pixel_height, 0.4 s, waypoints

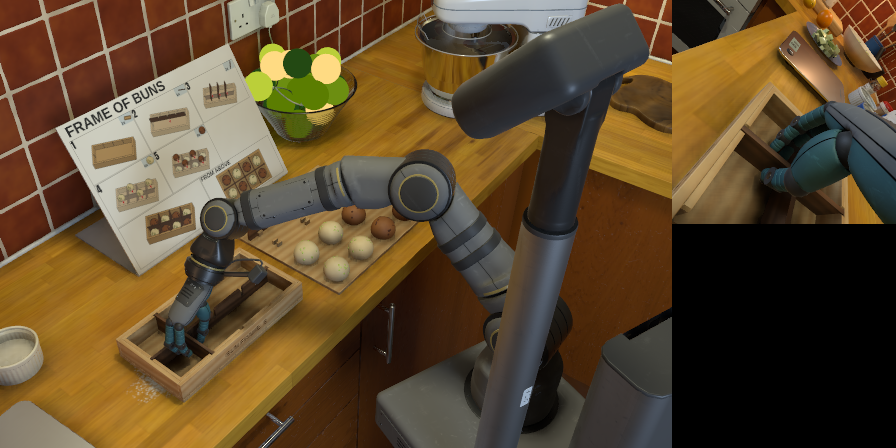R -231 893 783, 0 100 -2, -67 -2 -75, 18, tips 13 24 105, 20 54 106, 6 55 106. Base. Camera 927, 0 63 77, 100 0 0

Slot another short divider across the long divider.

R190331059500501500501t500500499i500500500m500500500 B500500500
